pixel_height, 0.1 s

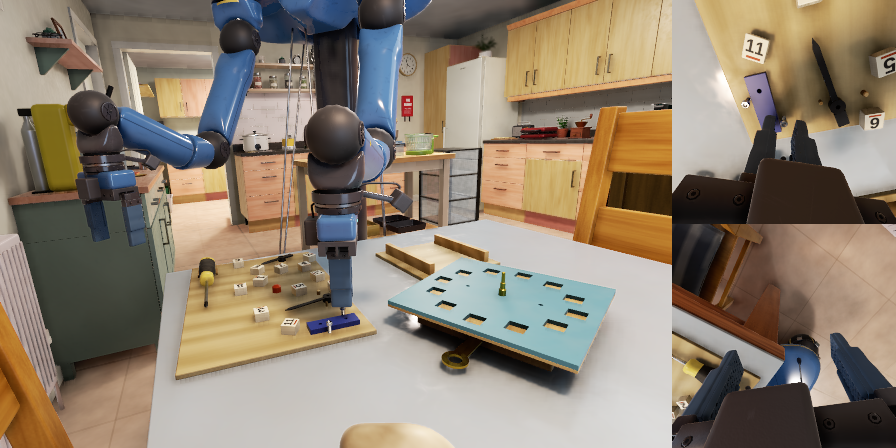R -420 164 651, 0 100 0, -91 0 42, 94. L -1 221 479, 0 100 0, 8 0 100, 19. Base. Camera 267, -1 24 97, 100 5 0

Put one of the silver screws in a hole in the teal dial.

R117235103 L342299036500495500500 B500500500
